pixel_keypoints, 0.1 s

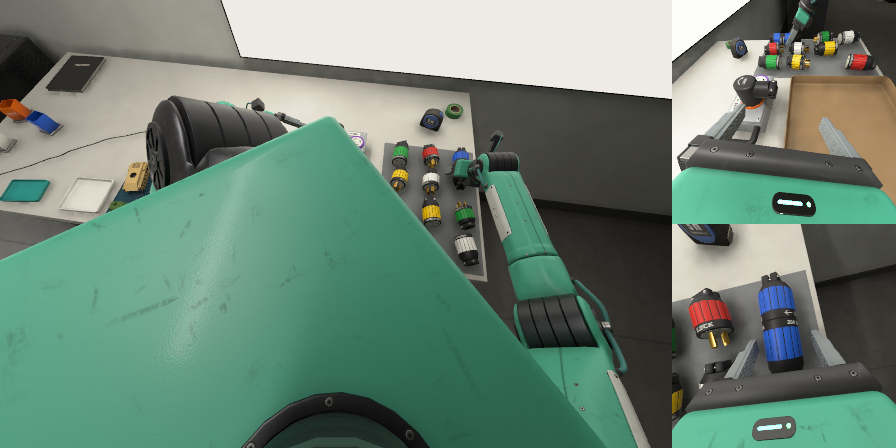R 408 -164 804, 10 -13 99, 98 17 -8, 78. L -101 -232 729, 89 17 42, -10 98 -19, 110. Camera 694, 0 -41 -91

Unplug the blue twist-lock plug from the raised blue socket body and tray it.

R640420507 L424361500462412500468352500
